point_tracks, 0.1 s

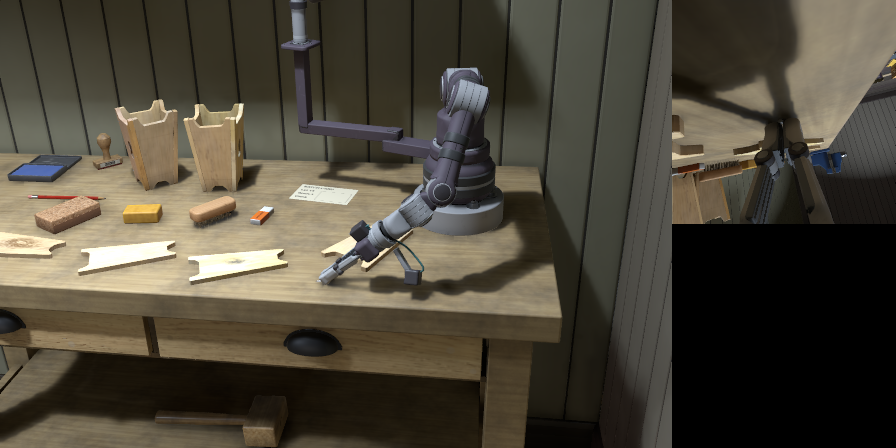R -10 82 1262, -71 54 45, -21 44 -87, 1. Camera 648, -4 -90 -44
0: (382.5, 233.7, 1.208)
1: (330.2, 269.7, 1.271)
2: (327.4, 276.0, 1.253)

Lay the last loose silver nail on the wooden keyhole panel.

0: (382.2, 232.6, 1.208)
1: (330.1, 269.0, 1.271)
2: (327.4, 275.1, 1.253)
